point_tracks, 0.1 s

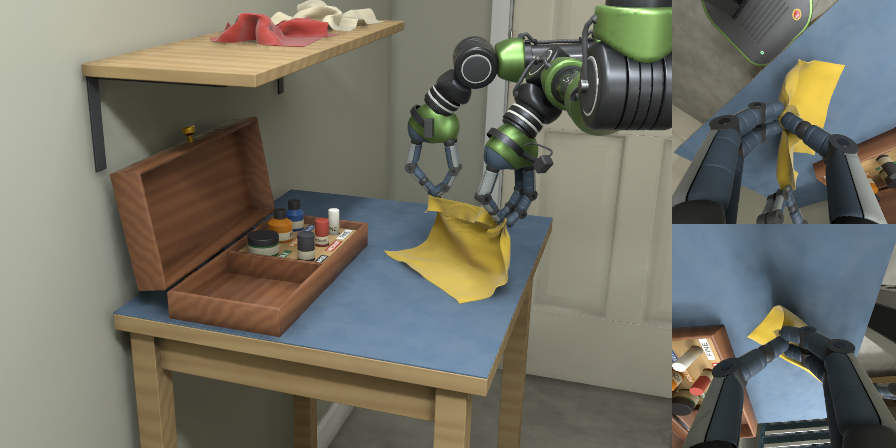R 175 -63 1512, 3 96 29, 95 6 -31, 0, tips 0 -4 141, 12 5 144, -12 6 145. L 269 -12 1369, -5 92 40, -90 13 -41, 0, tips 0 5 141, 12 -8 145, -12 -7 144. Base. Camera 559, 0 -94 -33
0: (432.7, 121.3, 1.477)
1: (427.2, 187.6, 1.515)
2: (438.2, 188.1, 1.509)
3: (0.000, -0.004, 0.141)
4: (0.012, 0.005, 0.144)
5: (-0.012, 0.006, 0.145)
10: (510.7, 144.7, 1.322)
11: (495.9, 216.2, 1.365)
12: (506.1, 214.7, 1.373)
13: (0.000, 0.005, 0.141)
14: (0.012, -0.008, 0.145)
15: (-0.012, -0.007, 0.144)
base: (0.000, 0.000, 0.000)

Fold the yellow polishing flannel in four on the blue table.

0: (440.5, 130.9, 1.493)
1: (434.9, 196.3, 1.531)
2: (445.8, 196.9, 1.524)
3: (0.000, 0.014, 0.131)
4: (0.012, -0.009, 0.136)
5: (-0.012, -0.009, 0.136)
10: (518.6, 154.5, 1.337)
11: (504.4, 224.9, 1.380)
12: (514.5, 223.3, 1.388)
13: (0.000, -0.012, 0.131)
14: (0.012, 0.007, 0.137)
15: (-0.012, 0.007, 0.137)
